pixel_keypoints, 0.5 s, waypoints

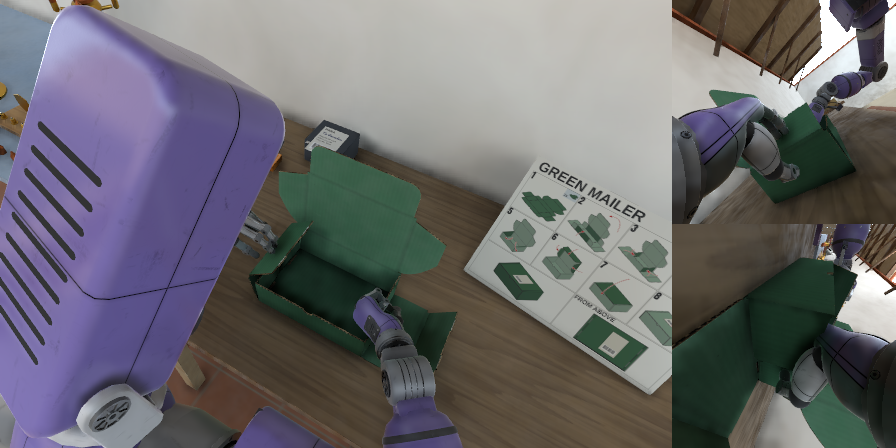R 103 159 840, 43 -29 85, -86 -40 30, 0, tips 17 37 106, 19 51 108, 6 45 63, -10 43 56. L -155 54 853, 68 64 36, -64 29 71, 52, tips 15 -13 125, 23 -81 125, 7 -80 125, -10 -41 66. Base. Camera 788, 6 -63 -77

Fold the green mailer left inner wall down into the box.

R527660509554619505543610508t504519488i504481484m500500500r500500500 L419488448429548482459554494t500500500i500500500m500500500r500500500 B500500500
